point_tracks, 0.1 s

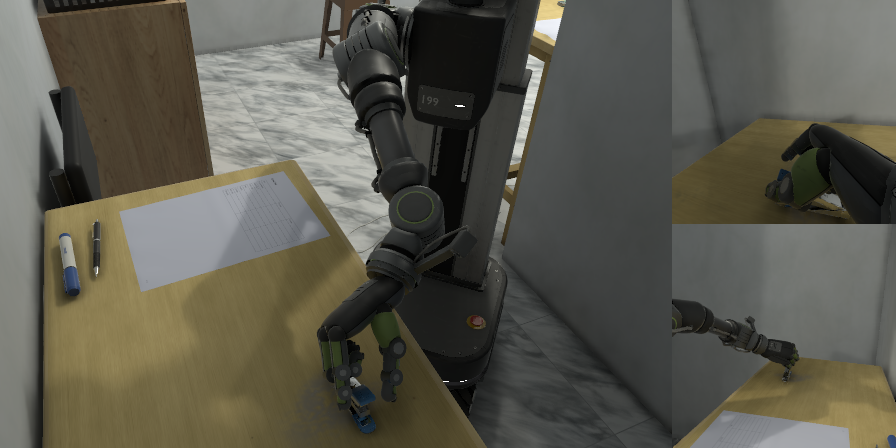R 30 180 591, 15 98 -16, -93 8 -35, 23, tips 16 23 114, 17 75 113, 7 50 71, -12 46 63, -26 44 59. Camera 564, 0 -79 -62
0: (346.6, 280.1, 0.610)
1: (381.7, 387.8, 0.599)
2: (344.5, 395.5, 0.583)
3: (0.016, 0.023, 0.114)
4: (0.017, 0.075, 0.113)
5: (0.007, 0.050, 0.071)
6: (-0.012, 0.046, 0.063)
7: (-0.026, 0.044, 0.059)

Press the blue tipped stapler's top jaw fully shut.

0: (342.8, 269.7, 0.608)
1: (388.6, 372.2, 0.602)
2: (351.7, 384.1, 0.588)
4: (0.017, 0.077, 0.114)
5: (0.007, 0.050, 0.070)
7: (-0.026, 0.043, 0.058)
